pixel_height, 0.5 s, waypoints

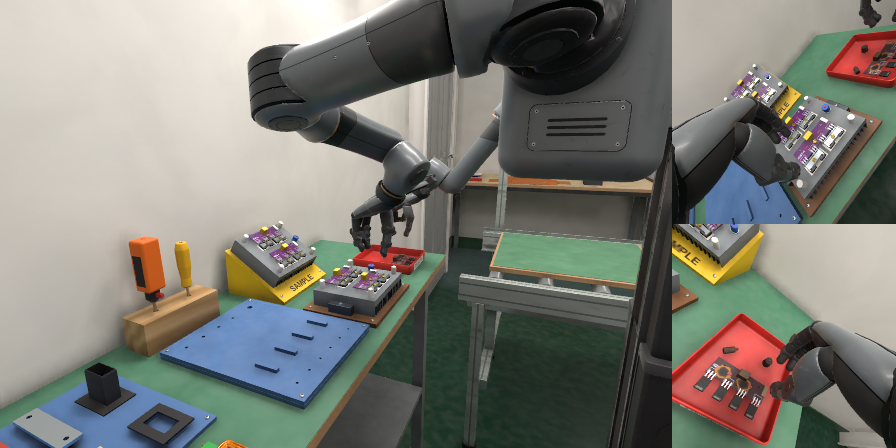R 199 331 1225, 0 100 -1, -89 1 46, 27, tips 17 25 124, 26 69 124, 6 69 125, -13 40 66. L 82 269 868, 0 100 1, 68 1 -73, 40, tips 17 -18 124, 26 -75 125, 6 -75 125, -13 -40 67. Base. Camera 414, -1 24 97, 100 2 0

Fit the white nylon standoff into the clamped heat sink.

R398231082t500500500i500500500m500500500r500500499 L359246163499500500499t500500500i500500500m500500500r500500500 B500500500
